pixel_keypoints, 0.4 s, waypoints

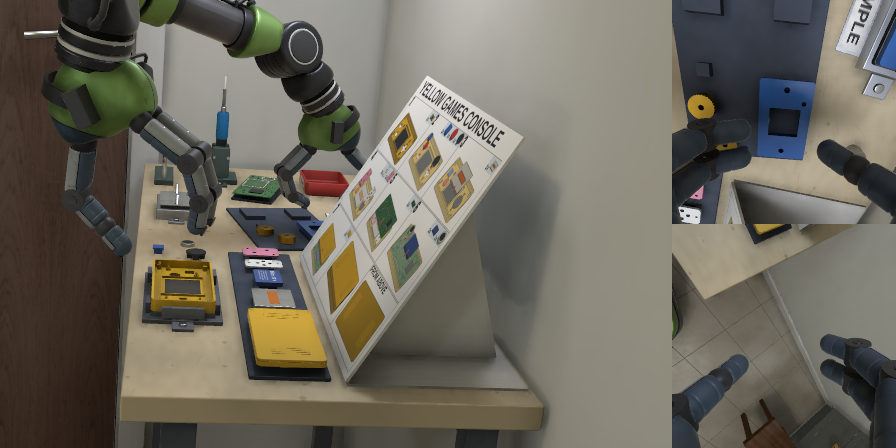R -149 1 922, 36 90 25, 91 -29 -30, 59, tips 0 -38 145, 12 38 147, -12 38 147. L -20 -25 1600, -9 96 26, 95 0 32, 48, tips 0 33 129, 12 -32 130, -12 -31 130. Base. Camera 443, 9 -96 -26

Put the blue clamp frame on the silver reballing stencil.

R263304500280522501366480499t500500500i500501500m500501500 L490390506506509507459509506t500500500i500500500m500500500 B500500500
